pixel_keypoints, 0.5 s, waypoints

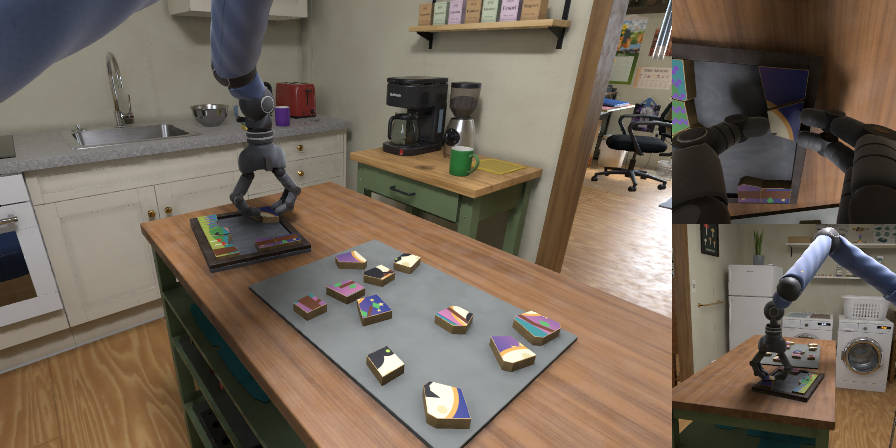R -169 -25 1002, 2 91 41, 89 -20 41, 33, tips 0 -28 158, 15 28 160, -15 27 160. Base. Camera 403, 0 -92 -39

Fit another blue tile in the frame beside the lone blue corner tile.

R426415504419489503443483505t500498500i500502500m500502500 B500500500
